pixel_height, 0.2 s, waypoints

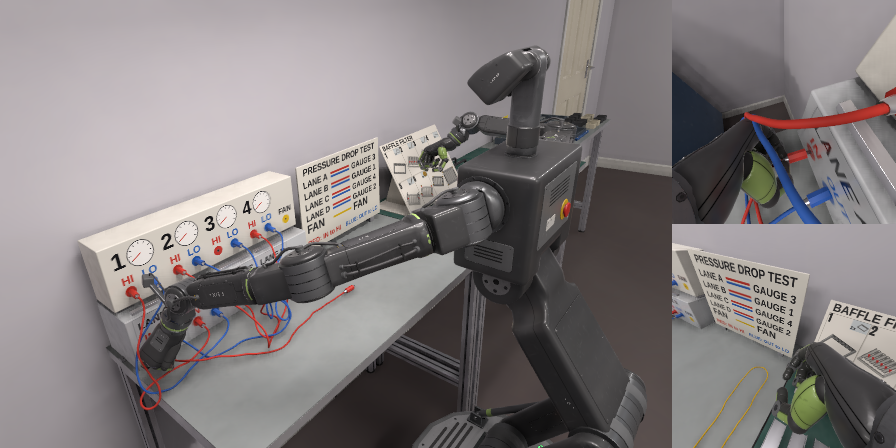R 303 535 1562, -27 86 -43, -85 0 52, 4, tips 18 33 106, 18 61 108, 6 43 74, -10 40 66, -22 39 59. L -451 705 846, -14 82 56, 61 -38 70, 0, tips 17 -38 106, 19 -54 108, 7 -45 62, -10 -43 56, -22 -42 51. Base. Camera 738, -3 42 91, 100 6 0

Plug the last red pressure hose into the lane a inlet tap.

R429172203500500500501t500500500i500500500m500500500r500500500l501500499 L163355034500501501500t502487493i502513492r500500500l501502502 B500500500
